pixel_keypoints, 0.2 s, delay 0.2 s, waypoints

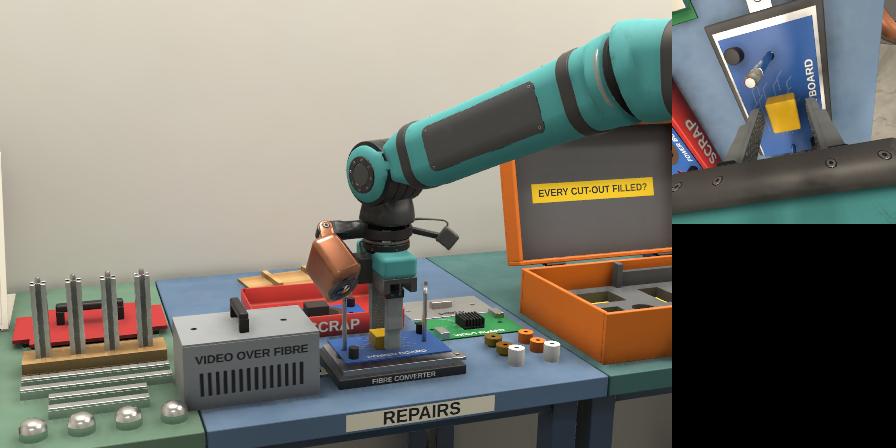R 67 148 1150, 0 97 23, 29 22 -93, 48. Camera 454, 0 -97 -23

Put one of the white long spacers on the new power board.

R549524499540639499557664499
